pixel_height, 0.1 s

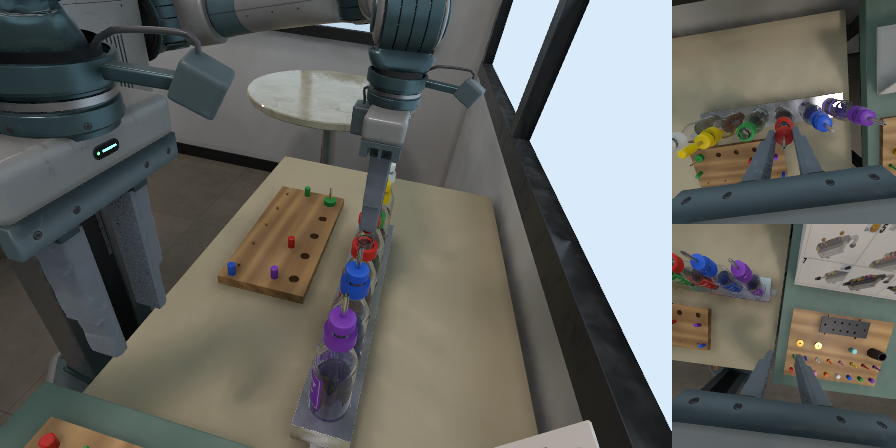R -146 252 200, -1 100 0, -24 0 -97, 40. L 81 301 445, 0 100 0, -24 0 -97, 31. Base. Camera 559, 6 59 81, 100 -9 0

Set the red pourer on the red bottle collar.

R129313307 L368222244500500500490 B500500500
